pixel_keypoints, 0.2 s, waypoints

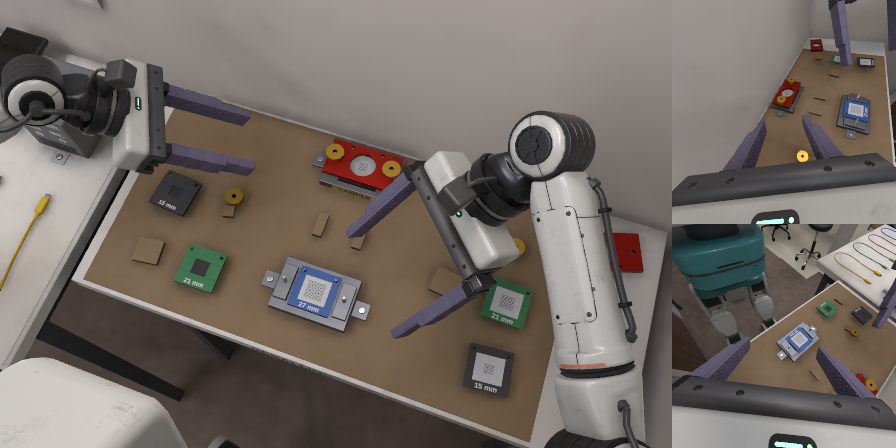R 53 64 745, -56 52 64, -38 -85 36, 123. L -127 -110 841, 78 14 61, 14 91 -39, 67. Camera 844, -4 -38 -92

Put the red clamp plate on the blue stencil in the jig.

R610491507583639520528531499 L317338502406411502399329502
